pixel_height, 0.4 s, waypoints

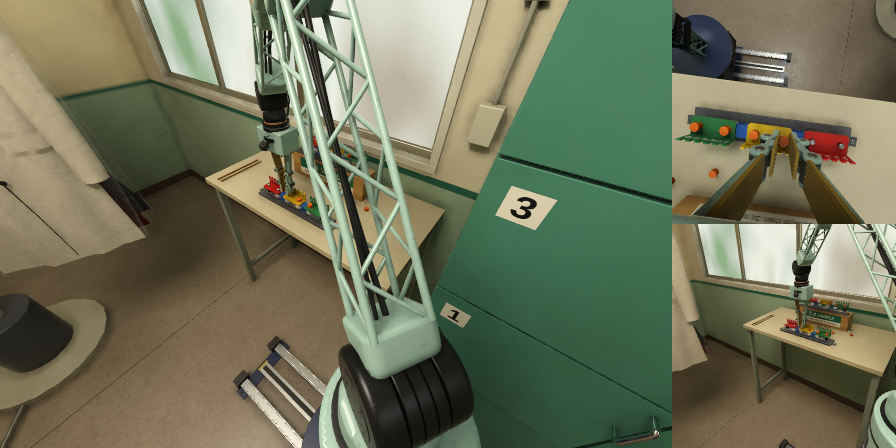R -196 576 841, 1 100 -1, -78 1 62, 18. Base. Camera 665, 0 68 74, 100 0 0

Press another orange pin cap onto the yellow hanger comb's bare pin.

R286187086501500501490 B500500500
